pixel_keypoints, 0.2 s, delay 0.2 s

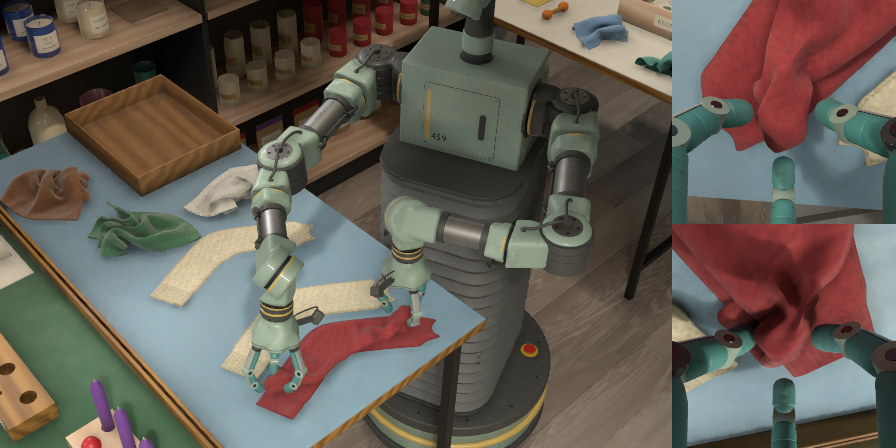R -116 293 1647, -6 88 46, 6 47 -88, 45, tips 0 -30 147, 26 15 147, -26 15 146. L 139 170 1762, 2 76 65, -98 -12 18, 50, tips 0 33 147, 28 -17 146, -28 -17 147. Base. Camera 1315, -2 -76 -65

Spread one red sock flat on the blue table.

R439653500438714502437749499t500500500i500500500m500501500 L569561501551622501583628501t500500500i500500500m499500500 B500500500
